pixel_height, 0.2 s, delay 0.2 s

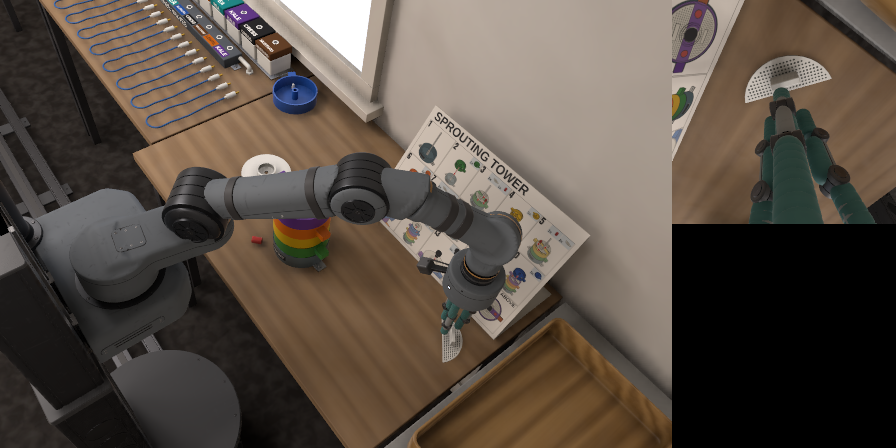R 310 1031 534, -1 100 0, 37 0 -93, 21. Base. Camera 1092, 6 80 60, 100 -8 0

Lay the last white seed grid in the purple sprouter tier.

R454326055500495498500 B500500500
